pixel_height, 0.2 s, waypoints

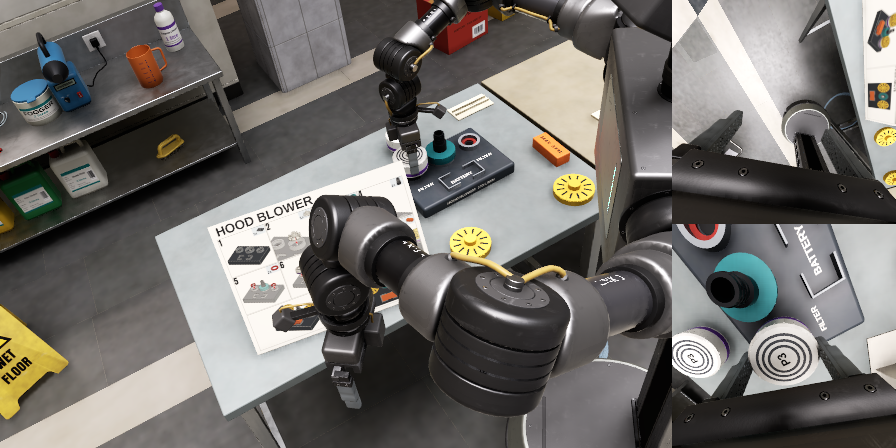R -8 1010 1165, 0 100 0, 15 0 -99, 85. L -114 781 464, 0 100 0, 22 0 97, 110. Base. Camera 1100, -14 71 69, 98 19 0

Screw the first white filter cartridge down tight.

R409157090500559500490 L360362318 B500500500
